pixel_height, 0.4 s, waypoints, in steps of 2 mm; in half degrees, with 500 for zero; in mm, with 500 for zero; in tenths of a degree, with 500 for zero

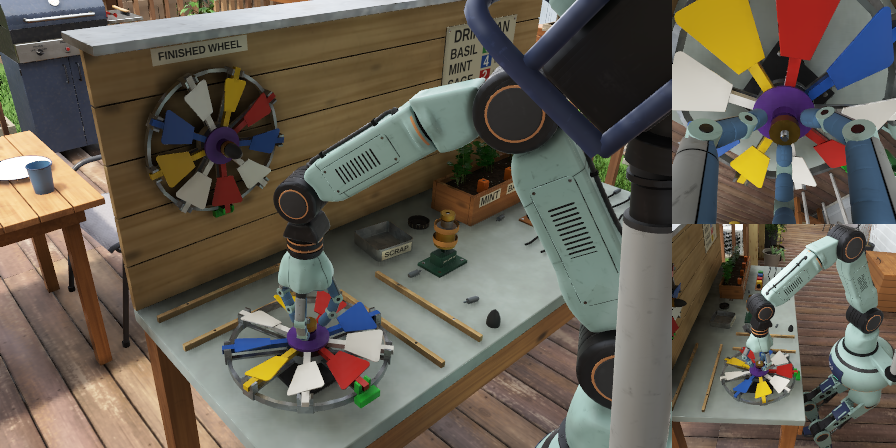R -48 652 808, 0 100 0, 77 0 -64, 39, tips 0 -28 147, 24 14 147, -24 14 147. Base. Camera 1607, 0 49 87, 100 0 0

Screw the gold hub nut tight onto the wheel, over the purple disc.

R306321478500494500493t500505500i495497500m505497500 B500500500
